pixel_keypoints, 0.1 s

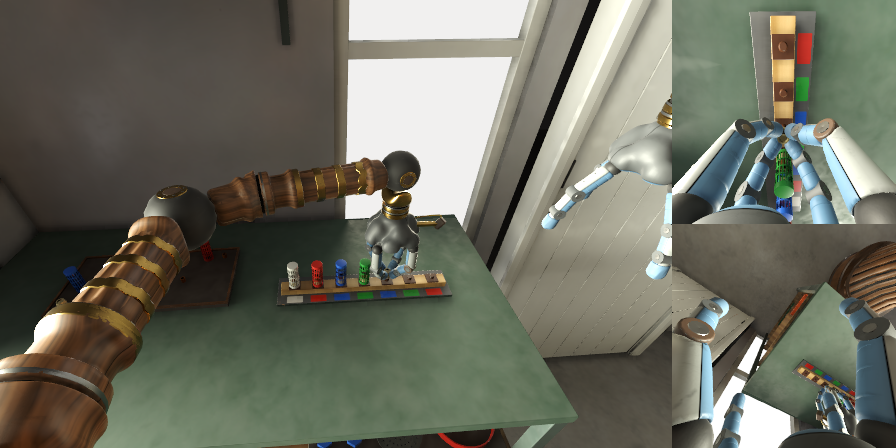R 496 1 575, 0 80 61, -99 -6 8, 195, tips 0 -110 179, 109 0 179, 0 109 179, -109 0 179. L 132 117 828, 1 80 61, 75 39 -53, 13, tips 0 15 177, 17 1 178, 1 -17 178, -16 0 178. Base. Camera 664, 0 -79 -61

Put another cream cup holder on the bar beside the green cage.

R817408500r500500500 L555515501554572505547566497t500491495i487499493m499513492r514500492 B500500500
